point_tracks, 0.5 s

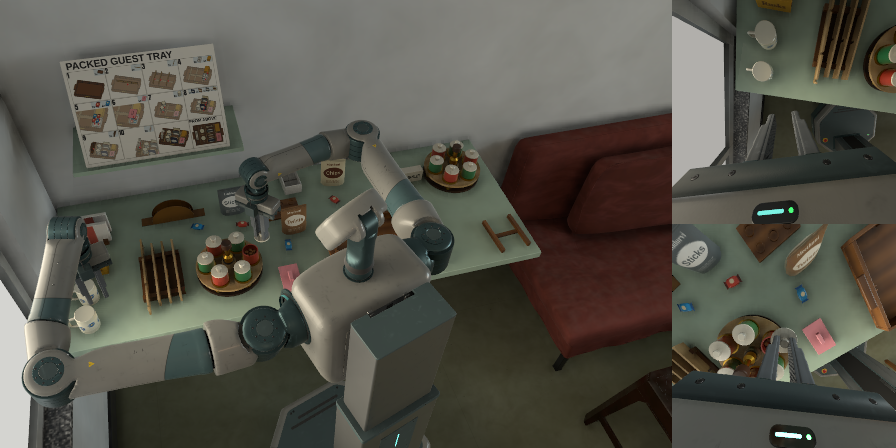R -231 29 1843, -2 66 76, 89 36 -29, 16. L -627 187 1561, -4 66 75, 84 -39 38, 30. Base. Camera 1558, 4 -66 -75
0: (257.3, 206.1, 1.752)
1: (255.3, 230.2, 1.848)
2: (265.2, 234.4, 1.838)
10: (83.0, 266.8, 1.470)
11: (105.3, 290.2, 1.570)
12: (86.4, 298.4, 1.551)
base: (0.000, 0.000, 0.000)

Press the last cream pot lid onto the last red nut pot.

0: (246.5, 213.0, 1.756)
1: (245.5, 237.0, 1.851)
2: (253.3, 240.5, 1.843)
10: (83.0, 266.7, 1.470)
11: (105.4, 290.1, 1.570)
12: (86.5, 298.3, 1.551)
